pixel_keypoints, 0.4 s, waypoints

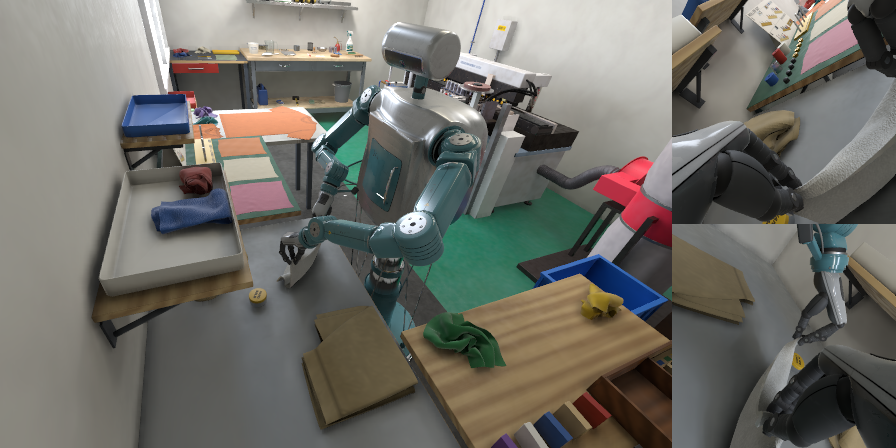R -58 21 1174, -12 83 54, -49 43 -76, 0, tips 15 35 126, 21 50 125, 7 49 126. L -141 114 1038, -13 78 62, 86 40 -32, 0, tips 14 -36 125, 22 -50 125, 2 -49 125. Base. Camera 860, 7 -80 -59

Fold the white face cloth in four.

R480450491480491493478495493t504537482i498477488m498488493 L462496486463541487458538484t505463482i496523488m503510494 B500500500
